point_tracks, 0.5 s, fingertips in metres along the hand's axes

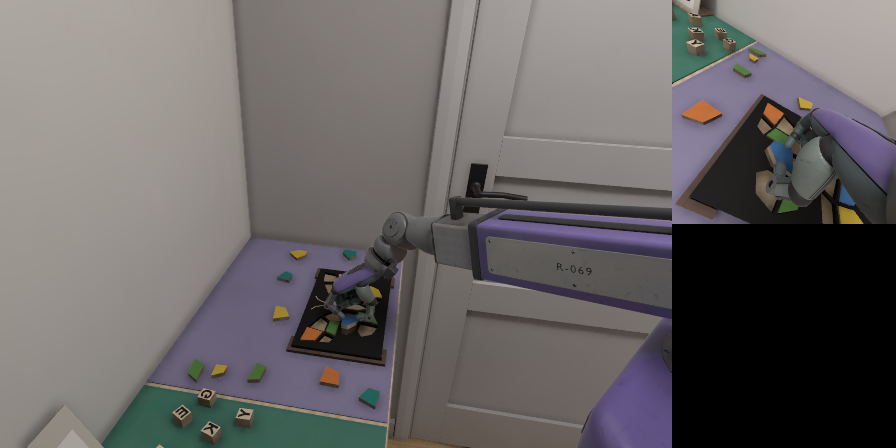R 31 207 930, 4 96 28, -97 -3 26, 6, tips 18 27 105, 18 66 106, 7 32 70, -8 28 64, -17 31 57. Base. Camera 650, 2 -88 -47
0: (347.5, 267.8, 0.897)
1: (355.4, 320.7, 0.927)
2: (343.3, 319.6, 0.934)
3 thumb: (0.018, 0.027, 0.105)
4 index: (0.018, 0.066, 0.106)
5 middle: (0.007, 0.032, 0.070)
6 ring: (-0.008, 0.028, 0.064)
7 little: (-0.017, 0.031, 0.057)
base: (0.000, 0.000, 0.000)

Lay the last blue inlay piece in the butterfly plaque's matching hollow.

0: (346.5, 271.7, 0.903)
1: (352.9, 324.1, 0.933)
2: (343.9, 323.3, 0.938)
3 thumb: (0.017, 0.032, 0.102)
4 index: (0.019, 0.058, 0.102)
5 middle: (0.007, 0.032, 0.071)
6 ring: (-0.008, 0.029, 0.063)
7 little: (-0.016, 0.031, 0.058)
